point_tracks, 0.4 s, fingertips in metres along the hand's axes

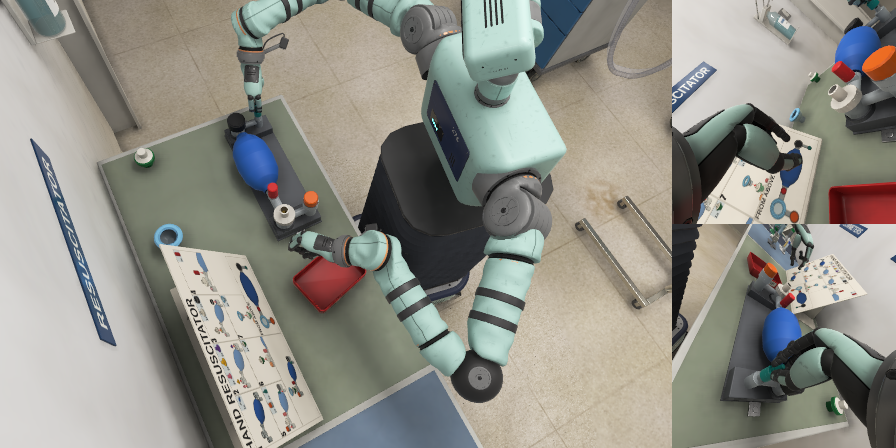R -201 -299 1243, -9 43 90, -3 90 -44, 0, tips 13 33 104, 20 48 105, 5 42 104. L -80 61 1075, -49 35 80, 83 46 31, 13, tips 13 -22 105, 13 -57 105, 6 -37 62. Base. Camera 1156, 8 -38 -92
0: (252.8, 71.5, 1.135)
1: (256.2, 102.0, 1.247)
2: (255.4, 108.2, 1.238)
3 thumb: (0.013, 0.033, 0.104)
4 index: (0.020, 0.048, 0.105)
5 middle: (0.005, 0.042, 0.104)
10: (324.0, 232.6, 0.978)
11: (304.7, 254.1, 1.080)
12: (292.0, 247.5, 1.070)
13 thumb: (0.013, -0.022, 0.105)
14 index: (0.013, -0.057, 0.105)
15 middle: (0.006, -0.037, 0.062)
base: (0.000, 0.000, 0.000)

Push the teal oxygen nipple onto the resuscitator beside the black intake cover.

0: (253.2, 74.4, 1.145)
1: (256.4, 104.5, 1.257)
2: (255.7, 110.8, 1.248)
3 thumb: (0.014, 0.039, 0.102)
4 index: (0.019, 0.041, 0.102)
5 middle: (0.005, 0.043, 0.104)
10: (323.9, 232.7, 0.979)
11: (304.6, 254.1, 1.080)
12: (291.9, 247.5, 1.070)
15 middle: (0.006, -0.037, 0.061)
